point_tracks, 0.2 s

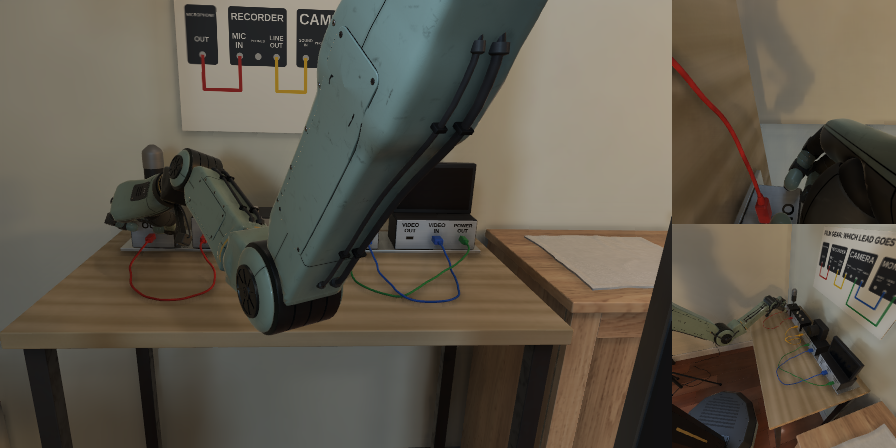R -387 10 960, -15 39 91, -99 -12 -11, 15, tips 22 32 129, 23 80 131, 8 53 89, -13 49 79. Base. Camera 1163, 3 -95 -30
0: (131.9, 202.9, 0.851)
1: (154.8, 229.1, 0.962)
2: (137.3, 227.1, 0.958)
3: (0.022, 0.032, 0.129)
4: (0.023, 0.080, 0.131)
5: (0.008, 0.053, 0.089)
6: (-0.013, 0.049, 0.079)
base: (0.000, 0.000, 0.000)

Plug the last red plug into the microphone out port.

0: (124.3, 184.1, 0.812)
1: (149.2, 213.7, 0.923)
2: (130.9, 211.6, 0.919)
